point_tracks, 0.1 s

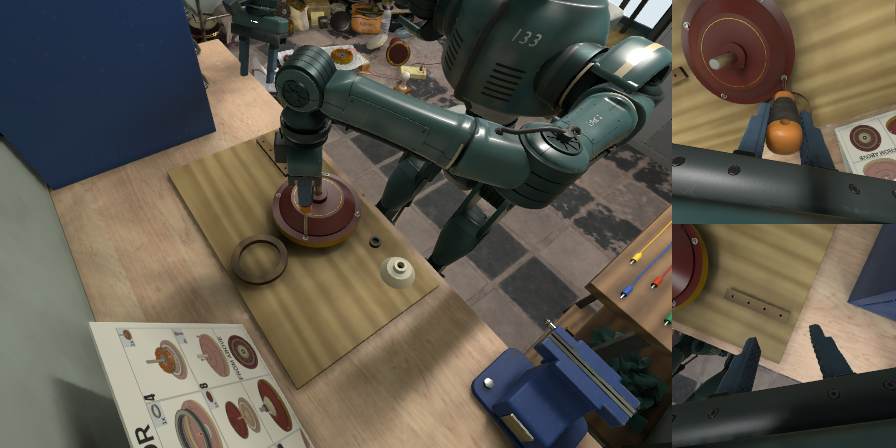R -180 -343 800, -19 80 57, -94 -32 14, 54. L -53 -58 598, -8 57 82, 2 82 -57, 30. Base. Camera 667, 8 -57 -82
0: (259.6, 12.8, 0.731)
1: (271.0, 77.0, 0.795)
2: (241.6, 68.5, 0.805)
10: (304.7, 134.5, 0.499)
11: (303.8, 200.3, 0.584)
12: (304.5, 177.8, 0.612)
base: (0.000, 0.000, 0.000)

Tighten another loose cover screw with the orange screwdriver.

0: (259.7, 12.8, 0.731)
1: (271.0, 77.0, 0.794)
2: (241.7, 68.5, 0.805)
10: (305.7, 133.3, 0.496)
11: (304.1, 197.0, 0.584)
12: (304.4, 179.5, 0.605)
